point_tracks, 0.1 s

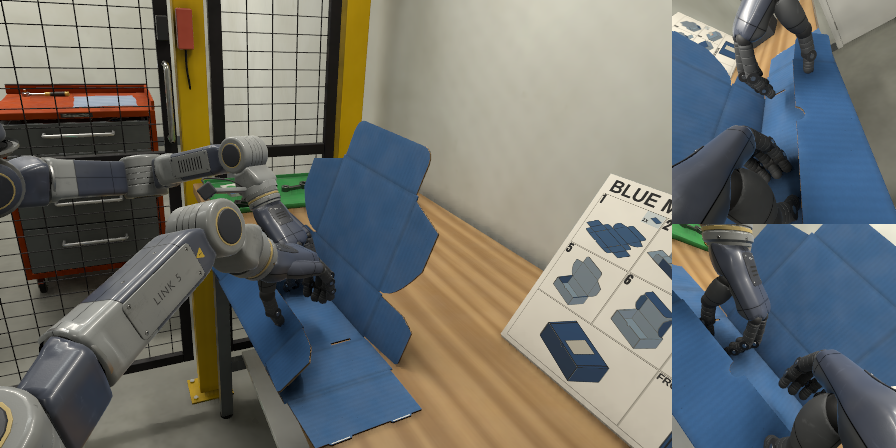R -64 121 744, 9 83 55, 66 -47 59, 54, tips 12 12 124, 21 81 125, 4 81 125, -12 82 122, -28 83 109. L -101 101 884, -4 91 40, -74 -30 60, 27, tips 14 -28 122, 21 -69 124, 4 -69 125, -13 -72 122, -27 -74 109. Base. Camera 1321, 6 -91 -40
0: (280.9, 238.8, 0.678)
1: (275.5, 316.5, 0.723)
2: (309.9, 289.3, 0.766)
3: (0.012, 0.012, 0.124)
4: (0.021, 0.081, 0.125)
5: (0.004, 0.081, 0.125)
6: (-0.012, 0.082, 0.122)
7: (-0.028, 0.083, 0.109)
10: (279.0, 218.0, 0.836)
11: (271.0, 274.1, 0.898)
12: (288.3, 283.5, 0.870)
13: (0.014, -0.028, 0.122)
14: (0.021, -0.069, 0.124)
15: (0.004, -0.069, 0.125)
16: (-0.013, -0.072, 0.122)
17: (-0.027, -0.074, 0.109)
base: (0.000, 0.000, 0.000)

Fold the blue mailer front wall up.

0: (282.6, 243.5, 0.681)
1: (282.3, 316.8, 0.732)
2: (308.4, 295.2, 0.765)
3: (0.011, 0.029, 0.122)
6: (-0.012, 0.081, 0.122)
10: (278.8, 225.2, 0.840)
11: (270.5, 280.5, 0.902)
12: (286.2, 289.7, 0.876)
13: (0.016, -0.030, 0.123)
14: (0.021, -0.067, 0.124)
15: (0.004, -0.070, 0.125)
16: (-0.013, -0.071, 0.122)
17: (-0.027, -0.073, 0.109)
